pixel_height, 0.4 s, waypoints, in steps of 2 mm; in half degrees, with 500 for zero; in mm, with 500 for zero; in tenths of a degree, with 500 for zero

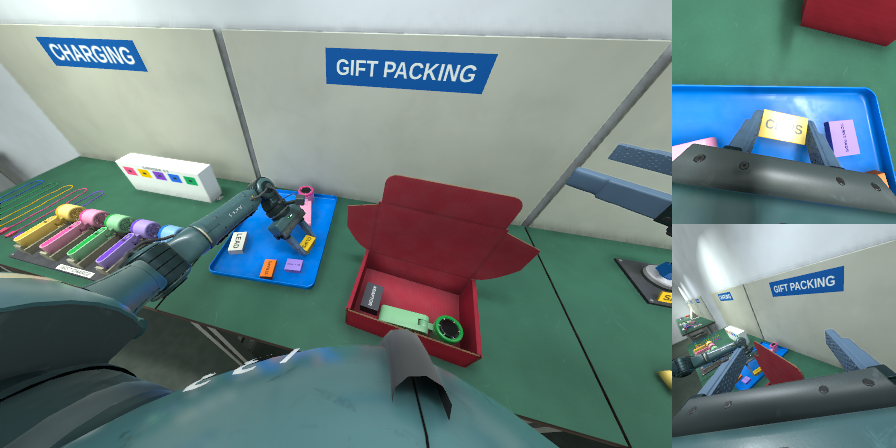R 328 141 242, -51 8 86, 86 1 51, 110. L -89 534 450, 56 79 -24, -40 0 -92, 57. Base. Camera 1353, 0 70 71, 100 0 0

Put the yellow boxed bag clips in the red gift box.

R606165606500500500500 L304239418500500501499 B499500500
